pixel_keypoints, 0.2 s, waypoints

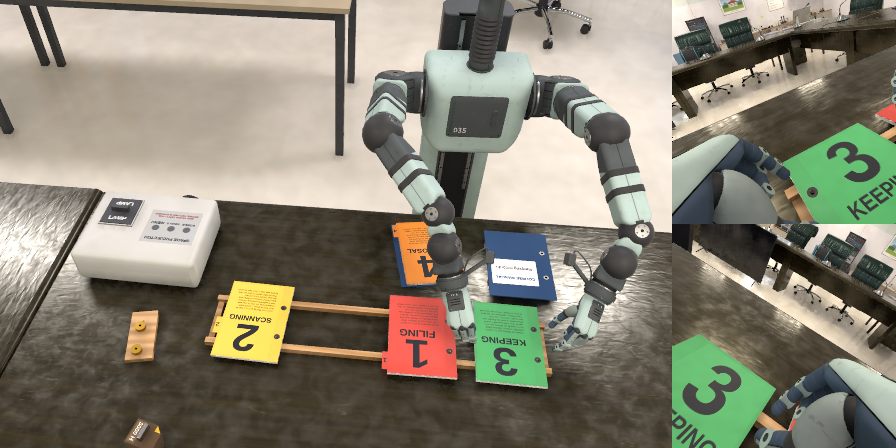R 291 233 1313, 37 68 63, -10 71 -70, 8, tips 13 24 105, 13 53 106, 5 37 62, -9 34 55. L 465 238 1310, -53 55 64, 13 -70 70, 30, tips 13 -10 105, 12 -68 106, 5 -37 62, -8 -34 56. Base. Camera 1170, 0 -71 -71

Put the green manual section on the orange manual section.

R620624519632664519633683516t500500500i500500500m501500500r500500500 L757640518711661519715693516t500500500i500500500m500500500r500500500 B500500500
